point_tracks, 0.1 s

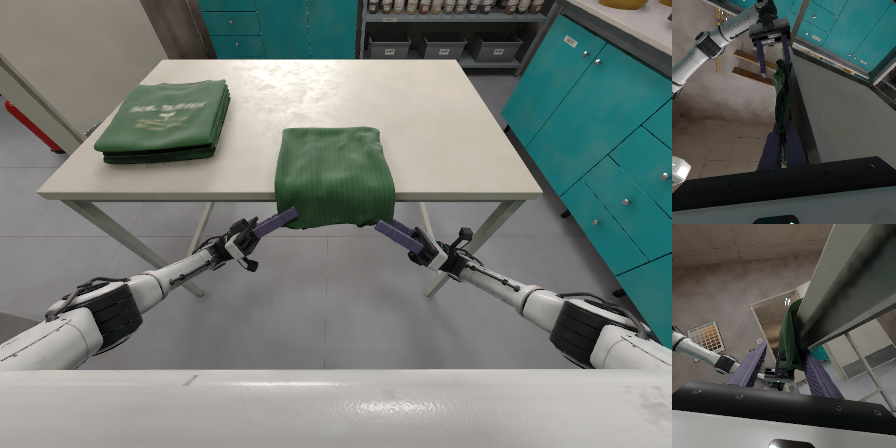R 104 -8 588, -86 -47 -19, 1 -38 92, 63. L -104 -29 589, 87 -45 -22, 2 -42 91, 8. Base. Head 0 55. Camera 1225, 0 -58 -82
0: (417.6, 242.6, 0.610)
1: (381.0, 226.7, 0.549)
2: (375.7, 213.8, 0.626)
10: (252.9, 232.5, 0.616)
11: (293.1, 208.7, 0.601)
12: (291.1, 213.1, 0.576)
base: (0.000, 0.000, 0.000)
head: (-0.001, 0.958)

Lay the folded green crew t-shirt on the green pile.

0: (417.3, 240.5, 0.613)
1: (381.1, 225.8, 0.547)
2: (375.4, 211.2, 0.630)
10: (252.9, 232.5, 0.615)
11: (293.1, 208.8, 0.601)
12: (291.1, 213.0, 0.577)
